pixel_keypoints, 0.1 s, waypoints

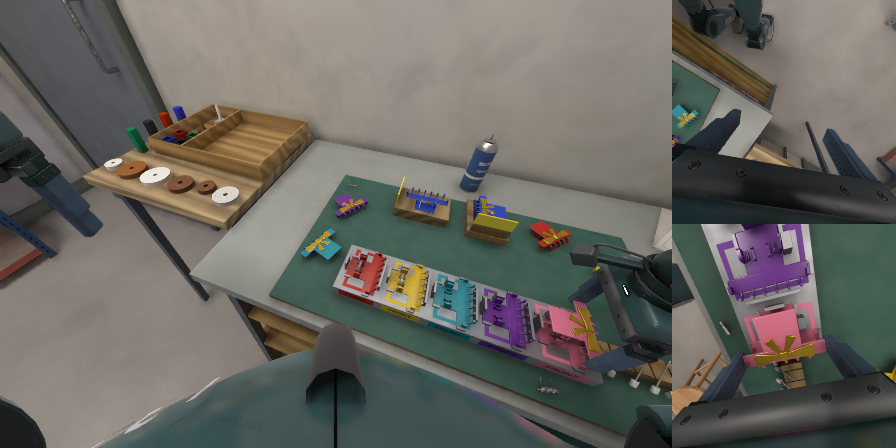R 398 166 396, 0 69 72, 37 -67 64, 100. L -343 0 286, 0 70 72, -100 0 0, 110. Base. Head 0 46. Camera 1310, 0 -70 -72

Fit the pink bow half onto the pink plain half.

R817603507758711516739610500 B500500500 E505501
